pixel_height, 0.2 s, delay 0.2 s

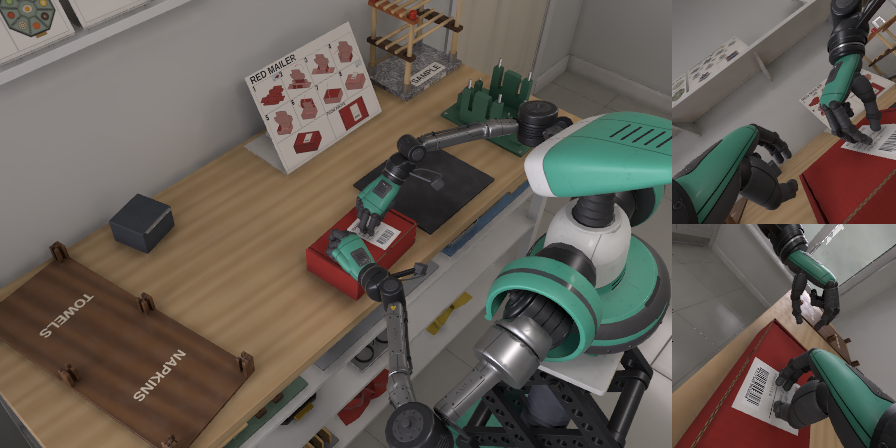R 96 1236 1202, -14 99 8, -66 -3 -75, 19, tips 11 30 124, 23 63 125, 6 64 126, -10 40 66, -21 40 59. L 11 1187 1075, -42 70 58, 38 71 -59, 30, tips 15 -24 124, 24 -69 125, 7 -69 125, -10 -40 66, -22 -39 60. Base. Camera 1330, 0 71 70, 100 0 0

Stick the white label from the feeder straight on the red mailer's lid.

R376229088499500499486t504509499i501494500m500494500r501500500l499500500 L320253152492516492501t500501500i500500500r500500499l500499500 B500500500
